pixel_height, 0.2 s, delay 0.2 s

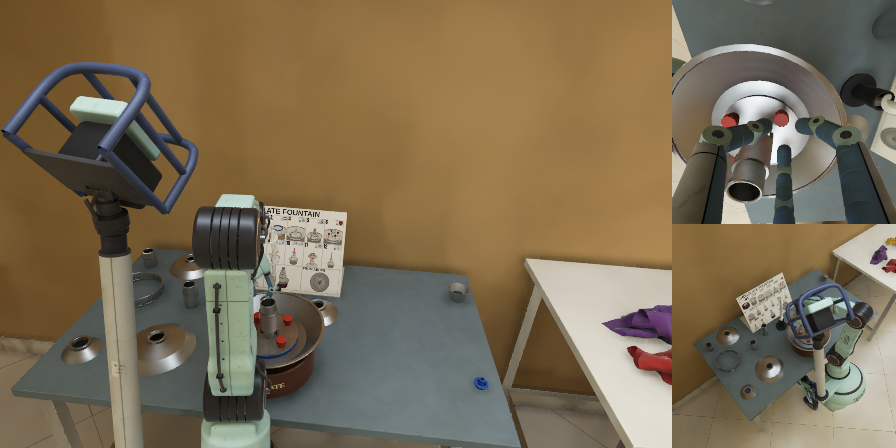R -195 715 906, 0 100 1, 63 -1 78, 31, tips 0 -24 146, 20 11 146, -20 12 146. Base. Camera 913, 2 47 88, 100 -4 0

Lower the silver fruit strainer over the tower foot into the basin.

R238282210508482497488t500506499i492496497m508495497 B500500500
